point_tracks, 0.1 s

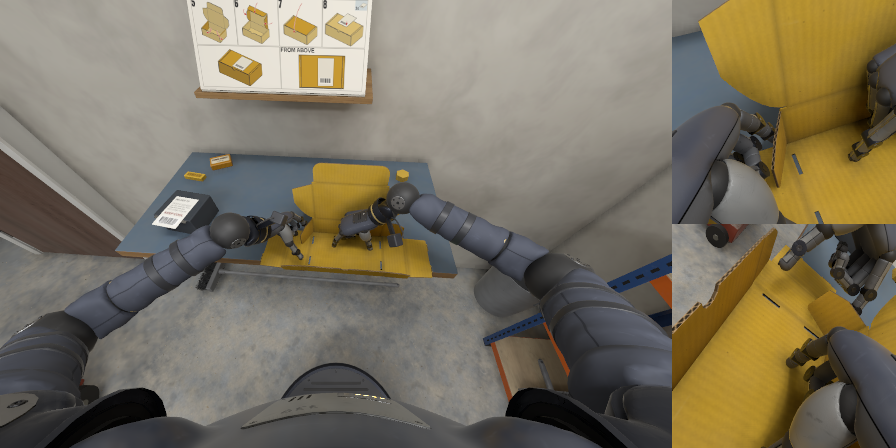R 45 64 671, -1 61 79, -100 -8 4, 63, tips 15 -7 124, 14 98 126, 6 44 64, -10 41 57, -21 40 52. L -92 44 642, 50 59 64, -10 77 -63, 61, tips 15 5 124, 14 -99 125, 6 -44 74, -10 -40 66, -22 -39 59. Base. Head 0 52. Camera 1431, 0 -62 -78
0: (353.4, 219.3, 0.576)
1: (364.5, 245.8, 0.669)
2: (336.3, 243.5, 0.673)
3: (0.015, -0.007, 0.124)
4: (0.014, 0.098, 0.126)
5: (0.006, 0.044, 0.064)
6: (-0.010, 0.041, 0.057)
7: (-0.021, 0.040, 0.052)
10: (273.8, 212.4, 0.566)
11: (299.4, 250.9, 0.617)
12: (304.8, 227.5, 0.668)
13: (0.015, 0.005, 0.124)
14: (0.014, -0.099, 0.125)
15: (0.006, -0.044, 0.074)
16: (-0.010, -0.040, 0.066)
17: (-0.022, -0.039, 0.059)
base: (0.000, 0.000, 0.000)
head: (0.000, 0.906)

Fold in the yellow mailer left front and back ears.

0: (354.1, 223.5, 0.590)
1: (362.9, 249.0, 0.683)
2: (340.2, 247.3, 0.687)
3: (0.015, 0.009, 0.127)
4: (0.015, 0.083, 0.128)
5: (0.006, 0.045, 0.063)
6: (-0.010, 0.042, 0.057)
10: (281.7, 211.9, 0.568)
11: (306.1, 250.7, 0.618)
12: (311.6, 227.7, 0.669)
14: (0.015, -0.097, 0.125)
15: (0.006, -0.044, 0.075)
17: (-0.021, -0.039, 0.060)
head: (0.001, 0.906)
